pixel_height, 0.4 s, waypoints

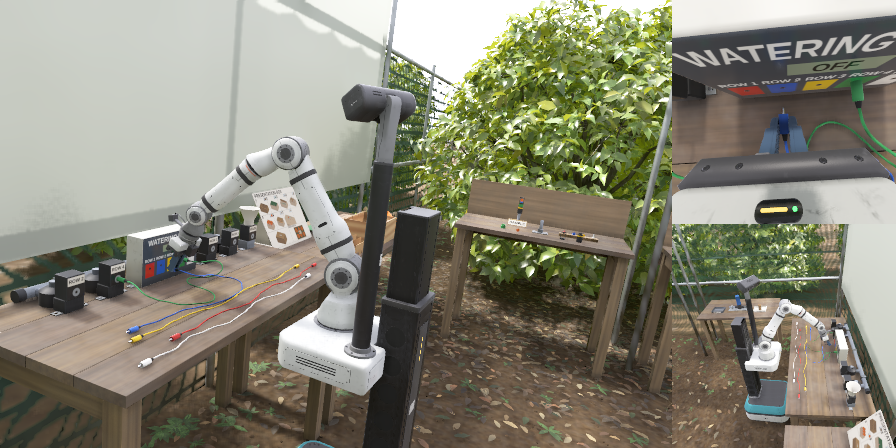R -495 553 1635, -39 90 17, 39 0 92, 13. Base. Camera 620, 2 21 98, 99 -11 0

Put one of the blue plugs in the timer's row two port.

R168264068501500501488 B500500500
